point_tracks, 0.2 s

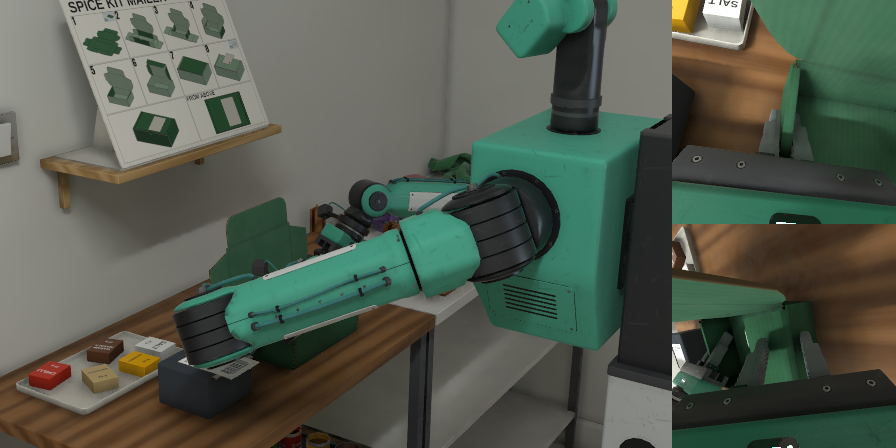R -40 126 2051, -52 85 -6, 45 33 83, 38. L -151 224 1896, -56 59 58, 55 -26 80, 9. Base. Camera 1652, 1 -95 -31
0: (346.3, 234.8, 2.058)
1: (308.3, 281.8, 2.027)
2: (321.7, 289.9, 2.075)
10: (287.8, 309.0, 1.827)
11: (258.0, 341.5, 1.908)
12: (248.3, 347.1, 1.885)
base: (0.000, 0.000, 0.000)

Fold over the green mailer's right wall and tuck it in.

0: (343.9, 237.5, 2.037)
1: (307.1, 287.6, 2.025)
2: (321.6, 291.1, 2.074)
10: (289.1, 312.6, 1.829)
11: (257.7, 343.3, 1.910)
12: (248.8, 348.6, 1.889)
